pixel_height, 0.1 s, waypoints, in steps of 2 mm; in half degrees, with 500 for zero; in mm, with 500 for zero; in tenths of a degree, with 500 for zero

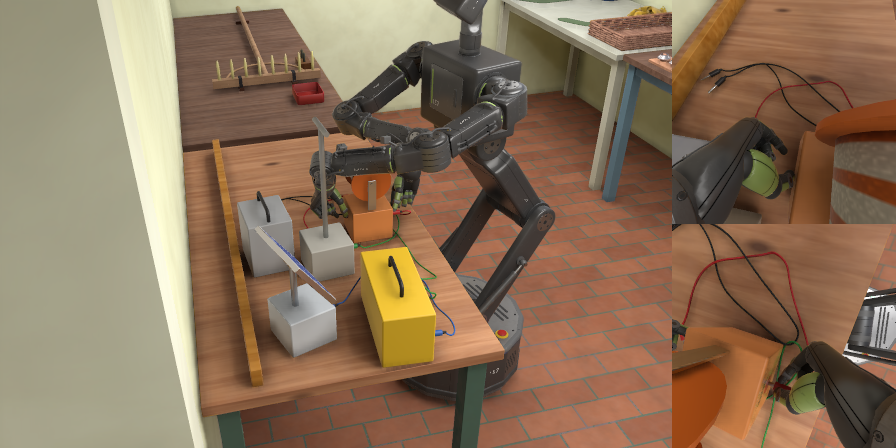R 140 1015 1703, -29 52 -81, -15 81 57, 0, tips 15 37 124, 16 57 126, 7 46 62, -10 43 55, -22 42 51. L -19 1007 1670, 54 84 2, 67 -42 -61, 13, tips 12 -28 123, 15 -68 125, 6 -44 75, -10 -40 66, -21 -39 60. Base. Camera 1891, -2 53 85, 100 3 0

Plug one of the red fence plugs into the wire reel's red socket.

R389209438500500500500t503516495i503484494m500499501r499500500l501499501 L341213441500500500502t503502501i500500500m500501500r500500501l500499498 B500500500
